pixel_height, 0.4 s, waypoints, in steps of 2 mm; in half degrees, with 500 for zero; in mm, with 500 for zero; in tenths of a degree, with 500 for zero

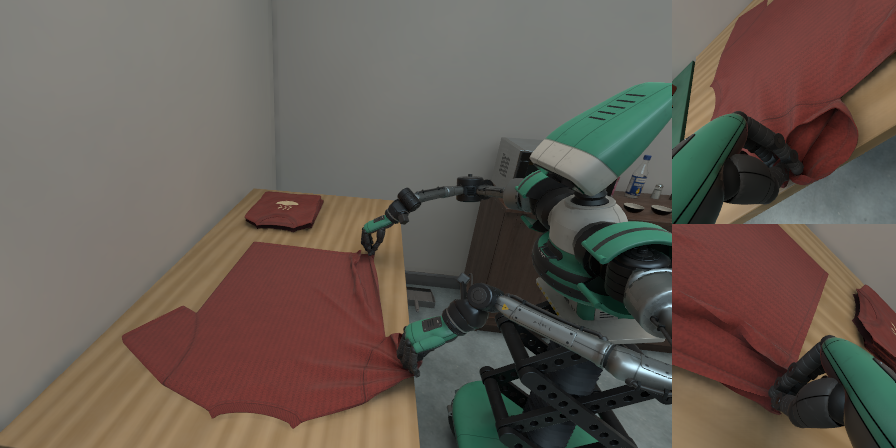R 152 602 1091, 1 100 1, -99 0 13, 0, tips 16 45 124, 22 52 126, 6 50 125, -13 47 122, -28 49 109. L 204 595 588, 1 100 1, 99 -1 -12, 0, tips 15 -56 118, 27 -49 124, 4 -58 126, -13 -48 122, -28 -51 109. Base. Camera 1434, 2 42 91, 100 -4 0

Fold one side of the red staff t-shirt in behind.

R376252414t505535479i496476489m499489494l500501500 L424365415500500500500t504482488i492513493m501514493r500500500l500500500 B500500500
